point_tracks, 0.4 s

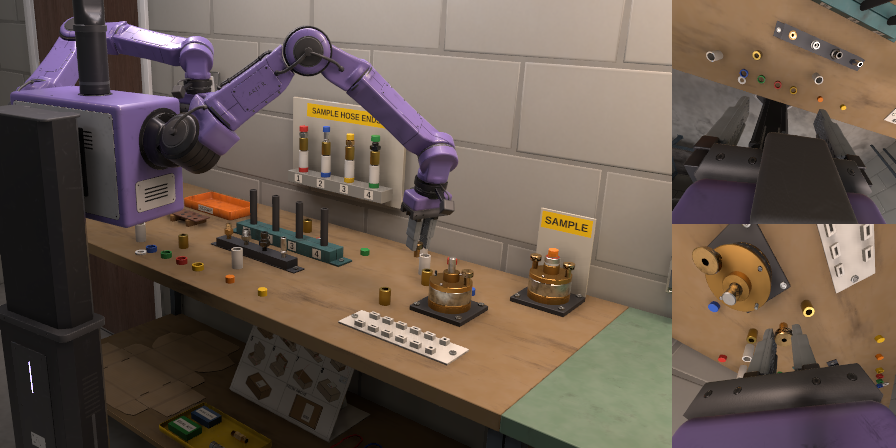R 180 40 1550, -13 88 46, -88 12 -47, 24. L -340 -207 1776, -2 95 30, 85 17 -50, 94. Base. Camera 646, 2 -95 -30
0: (427.6, 192.1, 1.494)
1: (425.5, 240.1, 1.560)
2: (408.8, 242.7, 1.539)
10: (197.4, 91.9, 1.741)
11: (216.6, 143.0, 1.748)
12: (182.2, 137.7, 1.805)
base: (0.000, 0.000, 0.000)

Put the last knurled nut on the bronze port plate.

0: (447.0, 204.8, 1.503)
1: (441.0, 252.6, 1.564)
2: (433.2, 253.7, 1.556)
10: (197.4, 91.9, 1.740)
11: (216.5, 143.0, 1.748)
12: (182.2, 137.7, 1.805)
